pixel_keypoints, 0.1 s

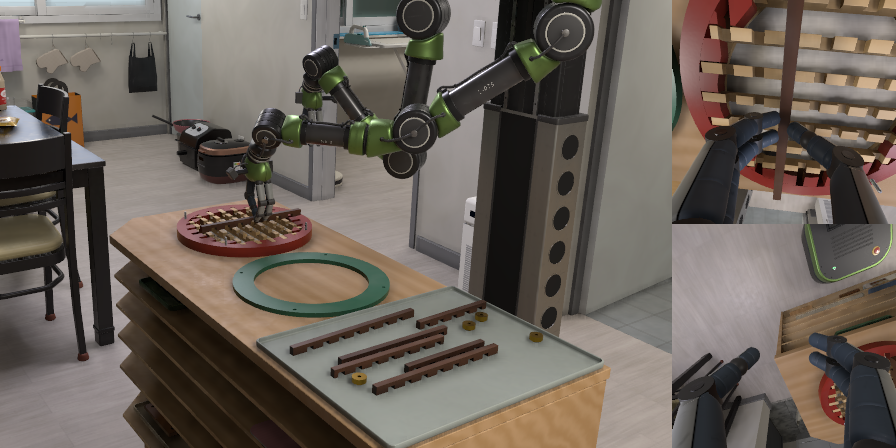R -73 -247 2318, -3 95 32, 35 31 -89, 54, tips 0 -36 145, 12 35 147, -12 35 147. L -194 -25 2019, 1 96 27, -56 -22 80, 7, tips 0 12 145, 12 -12 146, -12 -12 146. Base. Camera 1527, 3 -95 -32

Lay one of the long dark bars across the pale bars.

R475308500470366498478374501t500500500i500500499m500500499 L420419502419488501424490504t500489496i500509496m500510496 B500500500
